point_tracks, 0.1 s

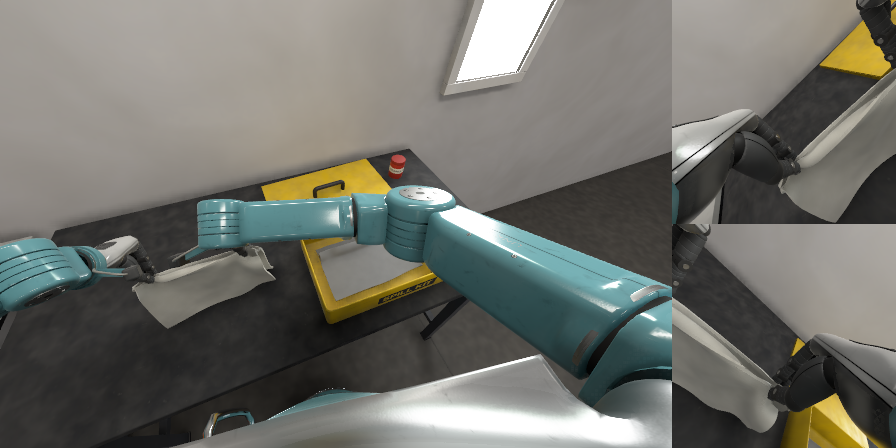R -215 52 561, -1 63 77, -34 -73 59, 3, tips 16 32 124, 21 49 125, 6 50 125. L -402 106 517, 0 64 77, 34 73 -60, 0, tips 17 -34 125, 22 -49 125, 4 -46 125. Base. Head -11 50. Camera 634, 0 -64 -77
0: (224.5, 210.8, 0.468)
1: (242.8, 249.5, 0.555)
2: (241.7, 241.8, 0.568)
3: (0.016, 0.032, 0.124)
4: (0.021, 0.049, 0.125)
5: (0.006, 0.050, 0.125)
10: (106.2, 239.8, 0.425)
11: (146.5, 276.4, 0.512)
12: (147.7, 268.5, 0.523)
13: (0.017, -0.034, 0.125)
14: (0.022, -0.049, 0.125)
15: (0.004, -0.046, 0.125)
base: (0.000, 0.000, 0.000)
head: (-0.200, 0.880)

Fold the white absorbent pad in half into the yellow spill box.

0: (222.1, 192.5, 0.432)
1: (242.3, 236.6, 0.518)
2: (241.2, 229.7, 0.530)
3: (0.020, 0.068, 0.107)
4: (0.017, 0.025, 0.113)
5: (0.005, 0.039, 0.119)
10: (92.0, 222.1, 0.388)
11: (137.9, 265.0, 0.474)
12: (139.4, 256.8, 0.486)
13: (0.019, -0.071, 0.107)
14: (0.018, -0.025, 0.112)
15: (0.005, -0.035, 0.119)
